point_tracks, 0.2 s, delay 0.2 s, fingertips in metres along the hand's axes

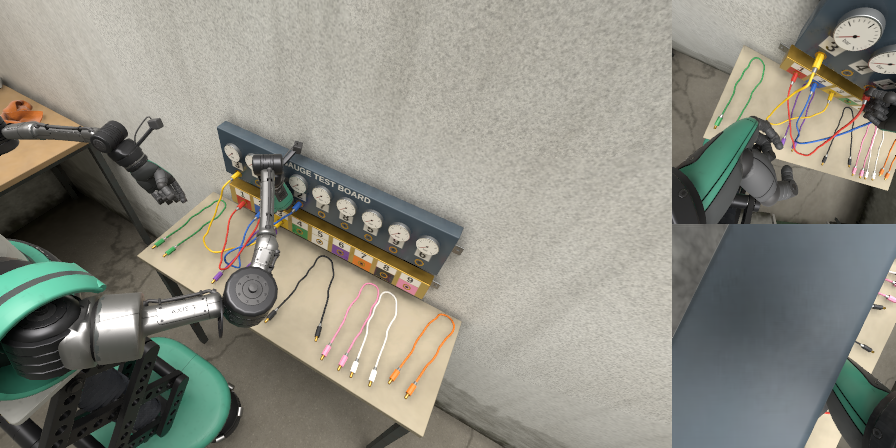R -190 -87 1019, -50 -6 86, 56 73 38, 0, tips 12 42 103, 18 65 107, 6 45 62, -10 44 56, -22 42 51. L -411 -55 903, 60 80 2, 8 -4 -100, 15, tips 17 -26 106, 17 -68 108, 6 -43 74, -10 -40 66, -21 -39 59. Base. Camera 967, 8 -63 -77
0: (287.0, 193.6, 0.915)
1: (269.9, 191.7, 1.015)
2: (274.1, 196.8, 1.022)
3 thumb: (0.012, 0.042, 0.103)
4 index: (0.018, 0.065, 0.107)
5 middle: (0.006, 0.045, 0.062)
6 ring: (-0.010, 0.044, 0.056)
7 little: (-0.022, 0.042, 0.051)
10: (153.7, 166.5, 0.901)
11: (178.7, 201.7, 0.885)
12: (183.6, 203.0, 0.920)
13 thumb: (0.017, -0.026, 0.106)
14 index: (0.017, -0.068, 0.108)
15 middle: (0.006, -0.043, 0.074)
16 ring: (-0.010, -0.040, 0.066)
17 little: (-0.021, -0.039, 0.059)
base: (0.000, 0.000, 0.000)

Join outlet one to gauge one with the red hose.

0: (287.3, 194.7, 0.916)
1: (271.2, 191.9, 1.018)
2: (275.4, 197.0, 1.025)
3 thumb: (0.012, 0.043, 0.103)
4 index: (0.018, 0.064, 0.107)
10: (155.5, 166.1, 0.905)
11: (180.4, 201.2, 0.890)
12: (185.1, 202.5, 0.924)
13 thumb: (0.017, -0.026, 0.107)
14 index: (0.017, -0.067, 0.108)
16 ring: (-0.010, -0.041, 0.066)
